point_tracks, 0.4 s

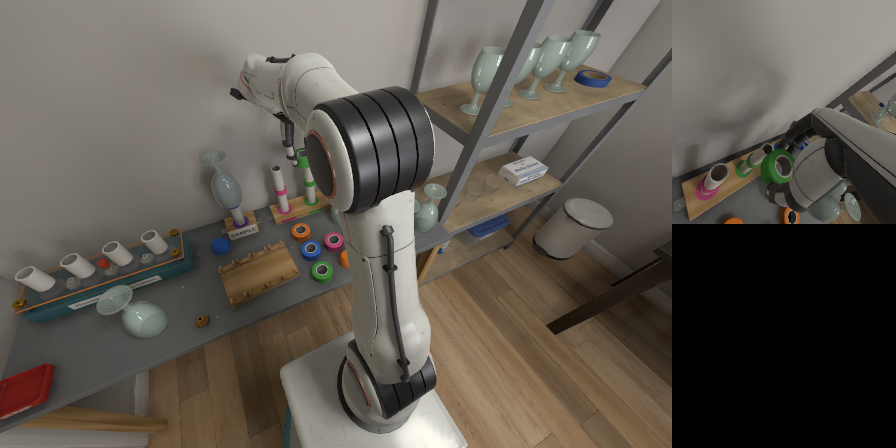R -104 -223 816, -1 66 75, 52 -64 56, 59, tips 21 25 177, 33 105 178, 9 105 178, -14 60 80, -31 59 72. Base. Camera 763, 0 -65 -76
0: (298.2, 115.8, 0.725)
1: (294.5, 158.8, 0.794)
2: (309.3, 146.7, 0.838)
3: (0.021, 0.025, 0.177)
4: (0.033, 0.105, 0.178)
5: (0.009, 0.105, 0.178)
6: (-0.014, 0.060, 0.080)
7: (-0.031, 0.059, 0.072)
base: (0.000, 0.000, 0.000)

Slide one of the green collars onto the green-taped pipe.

0: (300.7, 108.7, 0.759)
1: (298.0, 149.2, 0.833)
2: (310.3, 140.2, 0.867)
3: (0.023, 0.042, 0.174)
4: (0.033, 0.098, 0.177)
5: (0.009, 0.096, 0.176)
6: (-0.014, 0.060, 0.079)
7: (-0.030, 0.059, 0.073)
